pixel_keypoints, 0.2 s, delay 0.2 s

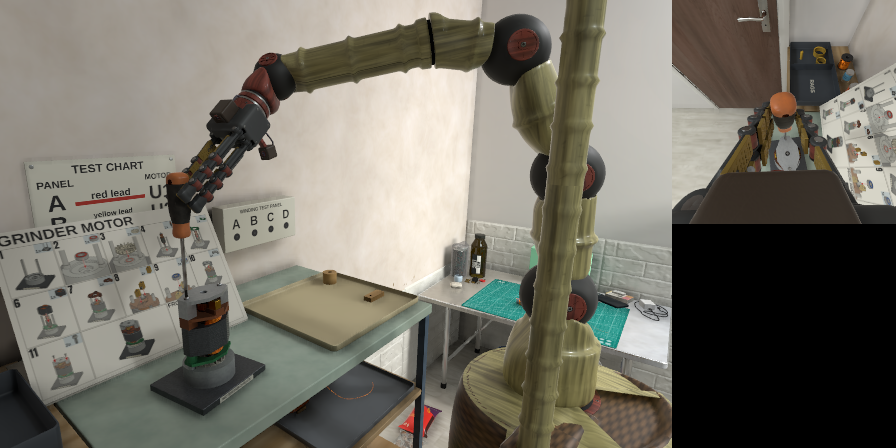R -233 -49 649, -44 80 -41, -80 -14 58, 32. Camera 440, 0 -97 -22

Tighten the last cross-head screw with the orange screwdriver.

R401377468356463494348458497
